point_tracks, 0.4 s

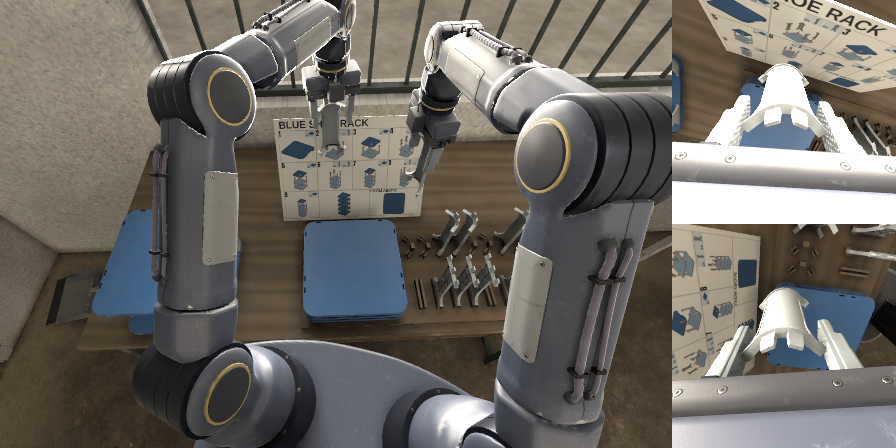R 179 -147 680, 0 54 84, 26 81 -53, 67. L -9 -238 735, 0 54 84, 97 -22 14, 67. Base. Camera 835, 0 -54 -84
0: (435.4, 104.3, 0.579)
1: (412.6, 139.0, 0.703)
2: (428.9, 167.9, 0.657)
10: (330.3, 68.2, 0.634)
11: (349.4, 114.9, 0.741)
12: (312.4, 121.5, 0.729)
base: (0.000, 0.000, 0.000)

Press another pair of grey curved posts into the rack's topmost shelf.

0: (434.4, 104.1, 0.579)
1: (412.7, 140.3, 0.700)
2: (427.2, 166.1, 0.659)
10: (329.3, 68.2, 0.635)
11: (346.6, 115.2, 0.741)
12: (313.6, 121.1, 0.730)
base: (-0.019, 0.069, 0.240)
